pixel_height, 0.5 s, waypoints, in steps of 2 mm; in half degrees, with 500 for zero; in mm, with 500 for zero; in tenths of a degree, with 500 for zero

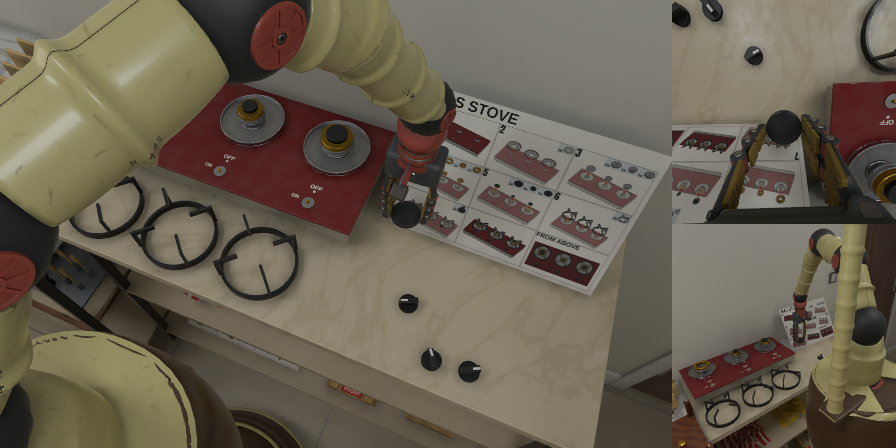R 124 810 500, 1 100 0, -92 1 39, 56. Base. Camera 1790, -1 87 50, 100 1 0

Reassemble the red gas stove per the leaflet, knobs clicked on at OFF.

R318147512500500501490
